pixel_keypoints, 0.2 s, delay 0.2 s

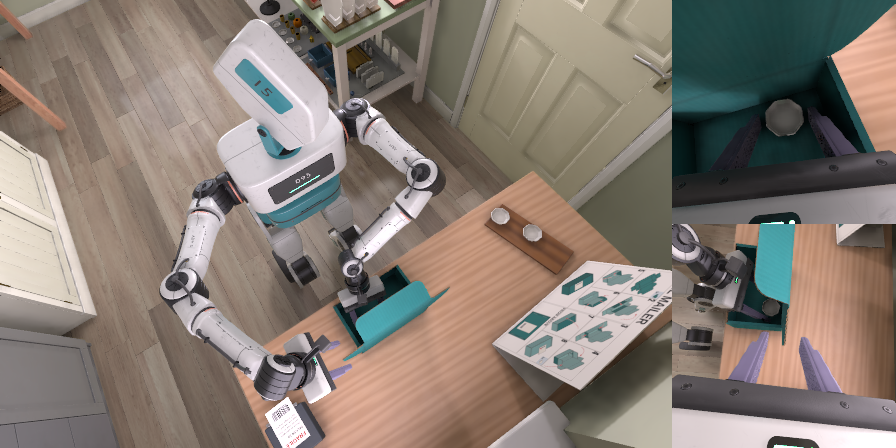R 9 322 877, 46 18 87, 47 78 -41, 50. L 117 315 1116, 30 81 50, -92 39 -8, 75. Base. Camera 1954, -9 -40 -91

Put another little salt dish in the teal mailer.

R478708500 L525589430522644434551623435
